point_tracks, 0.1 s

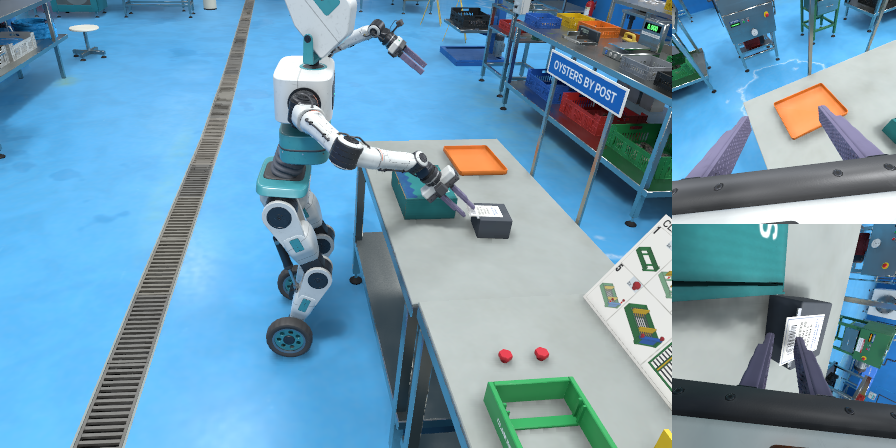R 453 -51 1808, 73 59 34, 68 -62 -40, 30. L 375 -680 2272, 78 61 14, -24 50 -83, 100. Base. Camera 972, 2 -85 -52
0: (442.7, 187.0, 1.768)
1: (460.2, 212.8, 1.818)
2: (471.4, 203.7, 1.798)
10: (400.1, 48.6, 2.255)
11: (419.7, 70.3, 2.222)
12: (422.6, 63.3, 2.321)
base: (0.000, 0.000, 0.000)

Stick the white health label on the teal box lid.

0: (447.0, 186.3, 1.767)
1: (464.4, 212.1, 1.817)
2: (475.7, 203.0, 1.797)
10: (400.1, 48.7, 2.255)
11: (419.7, 70.3, 2.222)
12: (422.6, 63.3, 2.321)
